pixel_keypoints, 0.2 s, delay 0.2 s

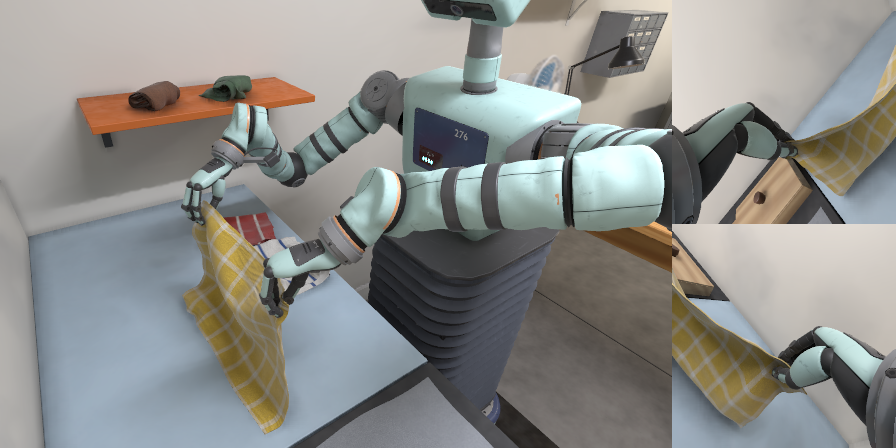R -248 -10 759, -15 94 30, -62 15 -77, 0, tips 13 36 103, 17 47 104, 4 47 104. L -78 109 543, -27 83 49, 90 4 43, 0, tips 12 -33 106, 17 -42 105, 4 -40 106. Base. Camera 1414, 3 -84 -53

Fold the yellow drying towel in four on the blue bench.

R388410536392497541384501542t501506498i500495498m500499499 L483523561472623558459625561t502484494i500510496m500505497 B500500500
